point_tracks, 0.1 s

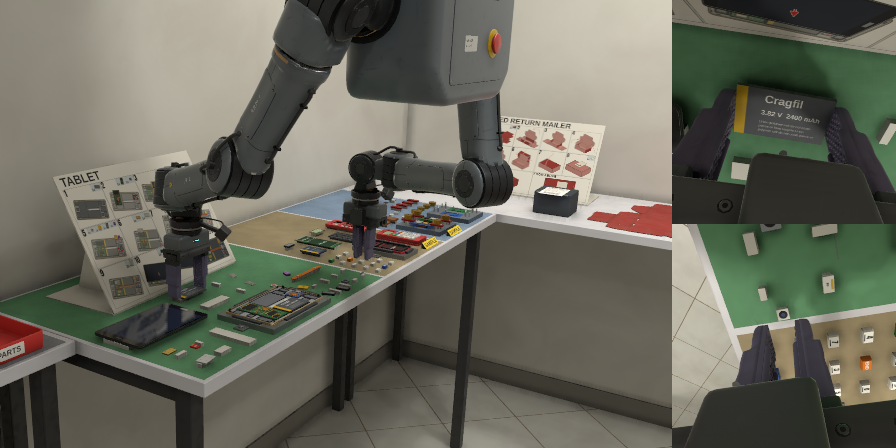R 65 68 1816, -3 97 25, -87 -15 48, 18. L -319 135 1632, -3 97 25, 51 -20 84, 71. Base. Camera 583, 3 -97 -26
0: (364.3, 202.7, 1.785)
1: (369.4, 252.9, 1.807)
2: (355.4, 250.2, 1.825)
10: (185.7, 232.1, 1.601)
11: (200.5, 280.3, 1.670)
12: (172.0, 291.7, 1.593)
base: (0.000, 0.000, 0.000)

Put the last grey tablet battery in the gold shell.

0: (364.4, 202.7, 1.785)
1: (369.4, 252.9, 1.807)
2: (355.4, 250.2, 1.825)
10: (189.8, 224.3, 1.595)
11: (204.1, 273.0, 1.663)
12: (176.5, 284.0, 1.588)
